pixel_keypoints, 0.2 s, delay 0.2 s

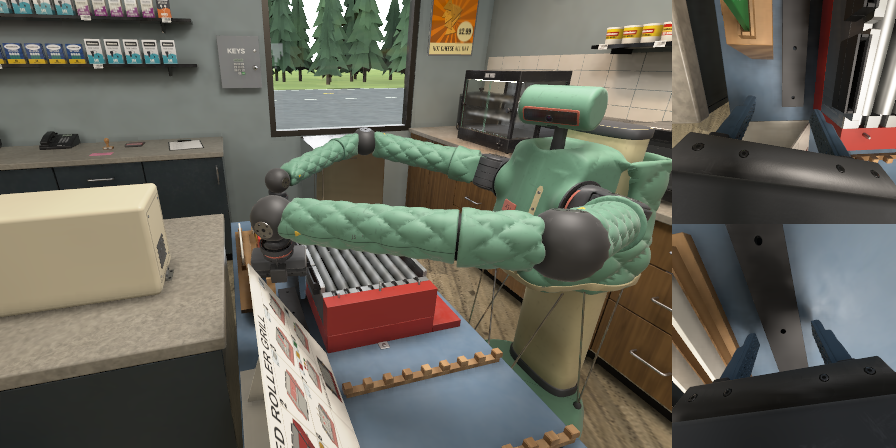R -206 39 1370, 0 92 39, 94 -13 31, 70. L -117 157 827, 2 81 59, 100 -5 4, 72. Base. Camera 613, 0 -92 -40

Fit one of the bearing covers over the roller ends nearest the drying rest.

R442469500432516500456511500 L443555518469611516428615516 B500500500
